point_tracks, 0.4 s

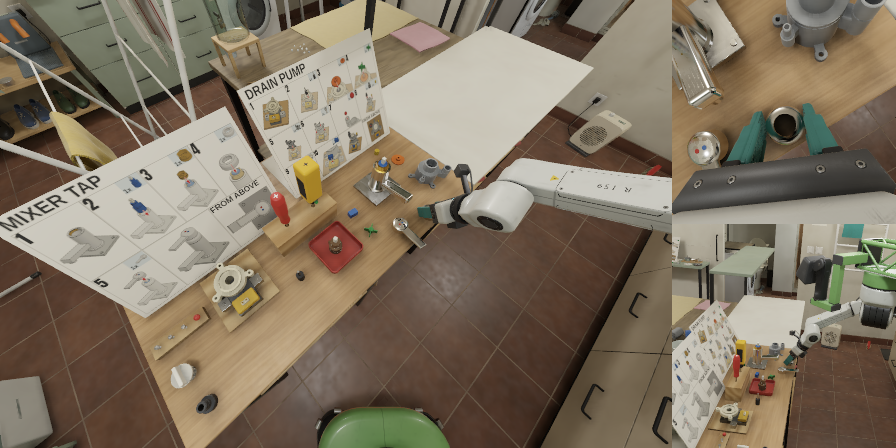R 271 -42 643, -17 -6 98, 95 -29 15, 47. Base. Head 0 63. Camera 572, 0 -45 -89
0: (459.6, 207.9, 0.525)
1: (419.2, 211.4, 0.638)
2: (439.9, 205.0, 0.648)
base: (0.000, 0.000, 0.000)
head: (-0.002, 1.100)

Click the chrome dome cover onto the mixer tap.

0: (463.0, 203.7, 0.508)
1: (422.5, 207.6, 0.622)
2: (440.8, 202.1, 0.631)
head: (0.000, 1.098)
